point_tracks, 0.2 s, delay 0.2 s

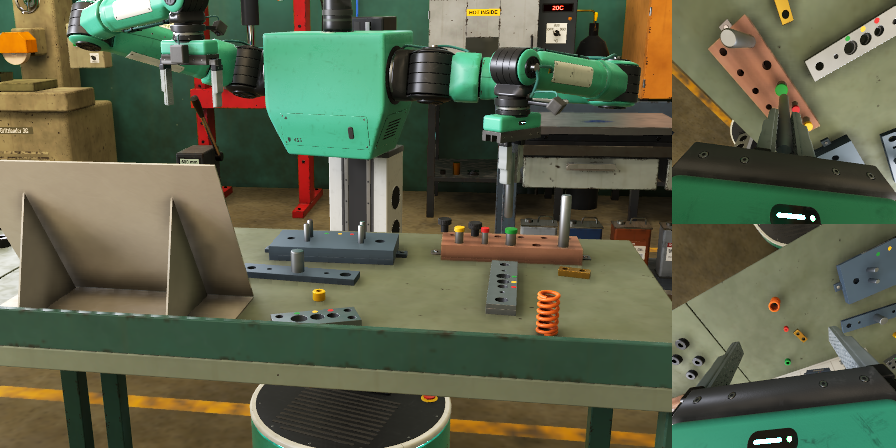R -296 -256 1559, 2 96 27, 91 10 -41, 110. L 335 -91 1449, 2 97 26, -82 16 -55, 16. Base. Camera 474, -2 -96 -27
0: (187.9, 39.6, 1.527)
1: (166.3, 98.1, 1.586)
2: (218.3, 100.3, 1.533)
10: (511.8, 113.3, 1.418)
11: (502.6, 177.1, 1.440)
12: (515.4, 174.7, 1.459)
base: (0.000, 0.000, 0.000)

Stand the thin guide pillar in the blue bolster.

0: (187.9, 39.6, 1.527)
1: (166.3, 98.2, 1.586)
2: (218.3, 100.3, 1.533)
10: (456.3, 112.5, 1.435)
11: (450.8, 175.1, 1.460)
12: (458.3, 173.8, 1.471)
